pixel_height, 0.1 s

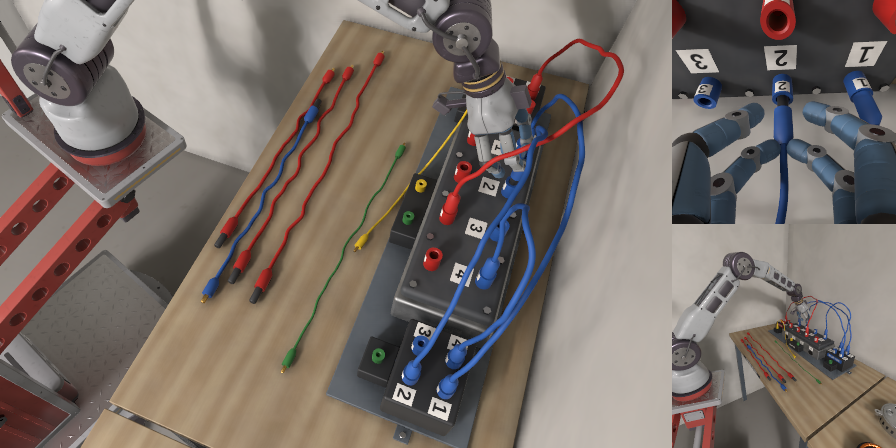R 286 663 542, 48 86 -19, 38 -1 92, 32, tips 18 -24 147, 18 24 146, -18 10 145, -18 -11 145. Base. Camera 852, 0 85 53, 100 -1 0

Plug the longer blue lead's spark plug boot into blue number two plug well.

R508164171500500501499t500500500i500500500m500481491r500518491 B500500500
